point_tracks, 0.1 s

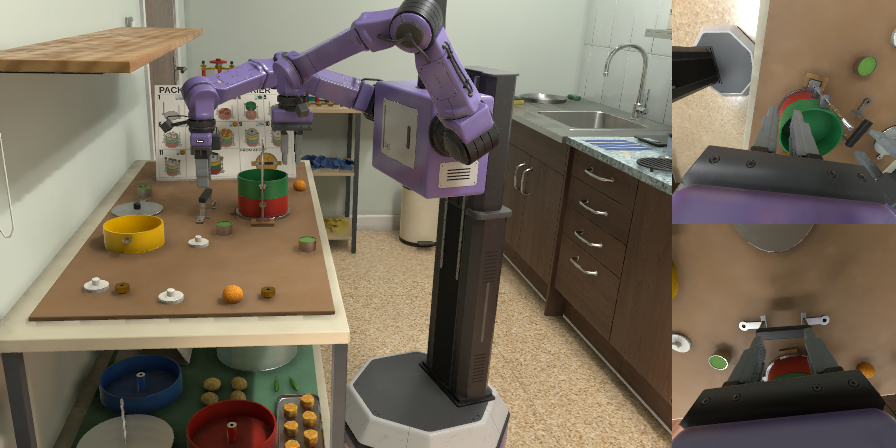R -334 -114 1625, -3 94 33, -10 -34 94, 55. L -109 -159 1569, -3 94 33, -99 2 -16, 20. Base. Camera 536, 2 -94 -33
0: (200.9, 131.0, 1.585)
1: (201.5, 182.1, 1.590)
2: (204.4, 174.1, 1.661)
10: (290.7, 108.3, 1.529)
11: (281.9, 157.7, 1.565)
12: (298.4, 157.6, 1.572)
base: (0.000, 0.000, 0.000)

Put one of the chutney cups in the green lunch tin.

0: (210.7, 139.9, 1.522)
1: (211.3, 193.2, 1.526)
2: (213.9, 184.3, 1.598)
10: (295.9, 126.4, 1.474)
11: (279.4, 177.6, 1.504)
12: (311.0, 176.7, 1.521)
